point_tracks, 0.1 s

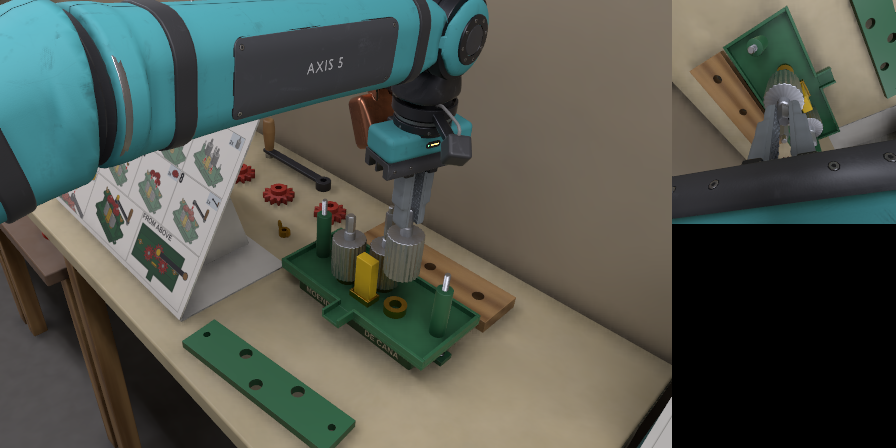R 88 -12 708, -4 81 58, -87 25 -42, 12. Base. Camera 591, 4 -82 -57
0: (420.8, 122.8, 0.638)
1: (418.6, 209.8, 0.715)
2: (397.0, 216.2, 0.702)
base: (0.000, 0.000, 0.000)

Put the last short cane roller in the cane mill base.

0: (415.2, 149.7, 0.657)
1: (410.1, 233.2, 0.731)
2: (396.7, 237.4, 0.723)
